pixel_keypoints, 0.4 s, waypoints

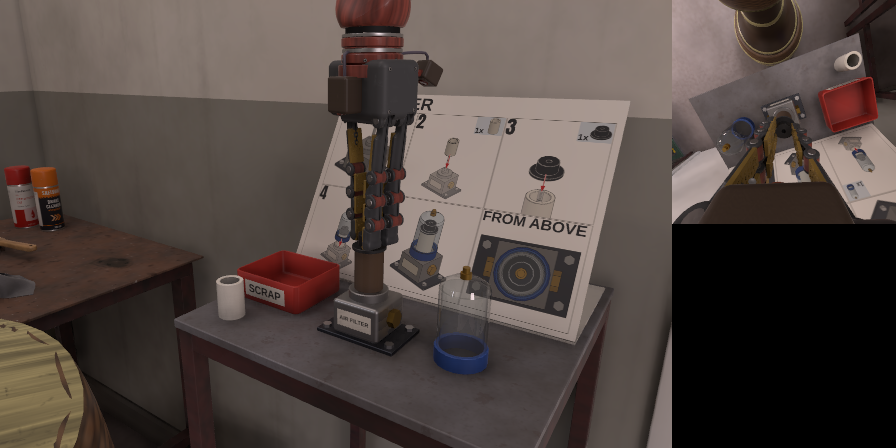R 38 2 588, 0 96 29, -60 -23 77, 24. Camera 305, 0 -96 -29

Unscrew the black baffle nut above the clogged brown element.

R534340498542512480524490515
